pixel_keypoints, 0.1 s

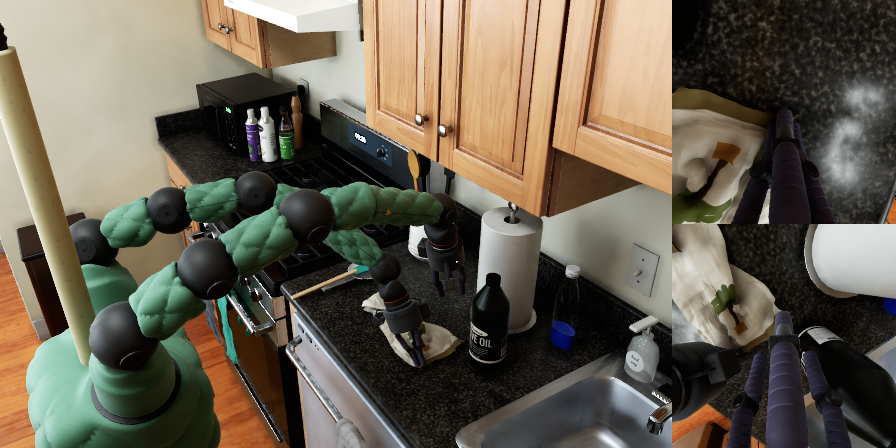R 274 149 1455, 23 73 64, 85 -47 23, 43. L 202 329 1467, 36 93 13, -35 26 -90, 4. Camera 1027, -5 -87 -49

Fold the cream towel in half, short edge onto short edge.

R600562517598628507619609510 L554640492571711492573706488
